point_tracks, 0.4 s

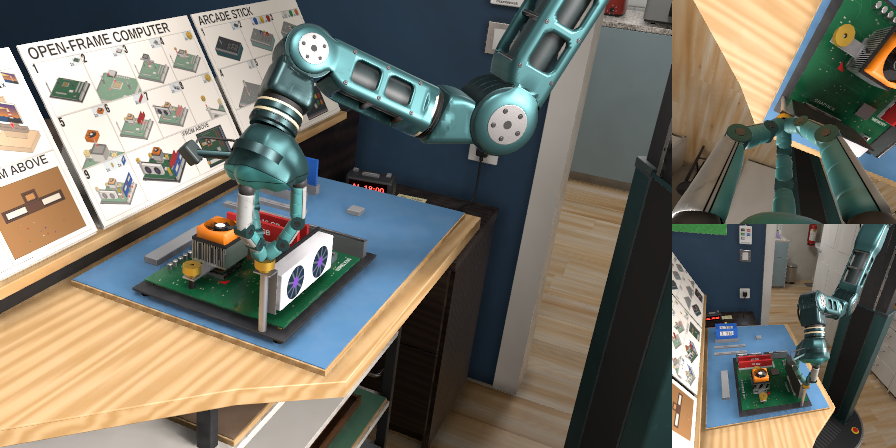R -91 30 933, -8 91 41, 49 -32 81, 0, tips 0 -6 152, 6 3 152, -6 3 152. Base. Camera 563, 7 -91 -41
0: (266.2, 156.8, 0.884)
1: (257.6, 250.0, 0.925)
2: (266.7, 244.4, 0.941)
3: (0.000, -0.006, 0.152)
4: (0.006, 0.003, 0.152)
5: (-0.006, 0.003, 0.152)
base: (0.000, 0.000, 0.000)

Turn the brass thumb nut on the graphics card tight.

0: (267.7, 157.6, 0.883)
1: (251.8, 250.3, 0.924)
2: (276.1, 245.6, 0.941)
3: (0.000, 0.012, 0.143)
4: (-0.015, -0.008, 0.137)
5: (0.014, -0.008, 0.137)
